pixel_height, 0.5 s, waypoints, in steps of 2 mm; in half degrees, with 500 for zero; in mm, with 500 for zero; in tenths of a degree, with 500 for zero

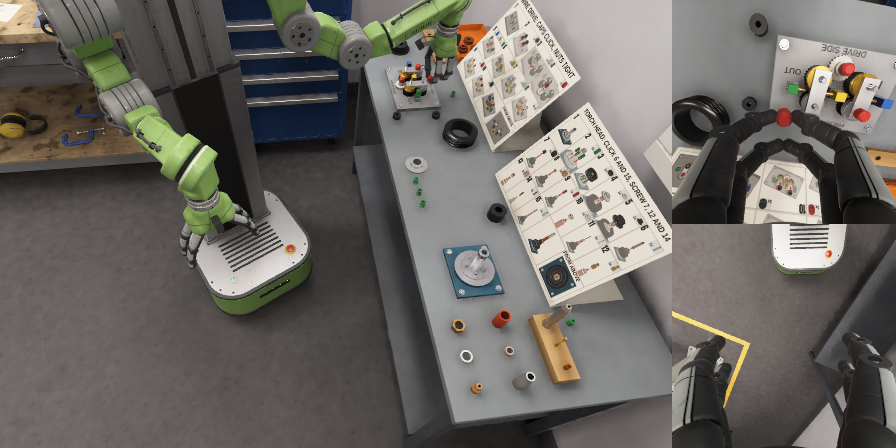R -229 787 472, 0 100 0, 83 0 56, 126, tips 18 -74 147, 18 74 147, -18 74 147, -18 -74 147. L 335 849 1124, 1 100 -1, -24 1 97, 12, tips 19 14 147, 18 -14 147, -18 -6 144, -18 6 144. Base. Camera 1761, 2 83 55, 100 -2 0

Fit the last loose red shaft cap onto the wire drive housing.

R220240487i500500500m500500500r500500500 L429073443501514500488t500490496i500515494m500505497r500494497 B500500500
